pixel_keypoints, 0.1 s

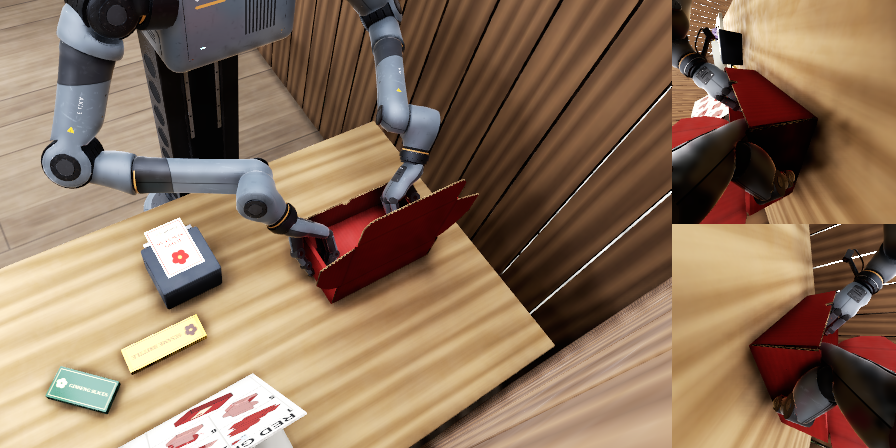R -44 93 1160, 15 93 34, 82 -31 48, 4, tips 16 36 123, 24 57 123, 6 56 124, -13 55 120. L 167 -6 1248, 40 85 36, 85 -49 22, 5, tips 18 -38 121, 25 -60 124, 6 -59 122, -14 -58 120. Base. Camera 1055, 14 -52 -84

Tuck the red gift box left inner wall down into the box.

R467491510473571513479567510t503521492i499492497m500495498r500499499 L554436512577501507570507509t501494499i500504499m500498501r500498501
